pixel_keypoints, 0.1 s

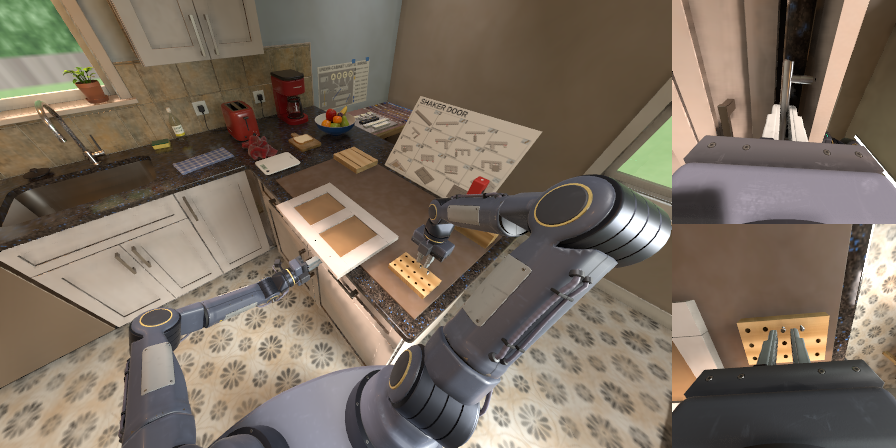R 290 124 744, 1 71 71, 61 56 -57, 18. L -58 134 869, 80 -43 41, -1 -70 -71, 11. Base. Head -19 45. Camera 1597, 0 -71 -71

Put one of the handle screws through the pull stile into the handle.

R597518500 L458573501485547506485551497 B500500500 E501500
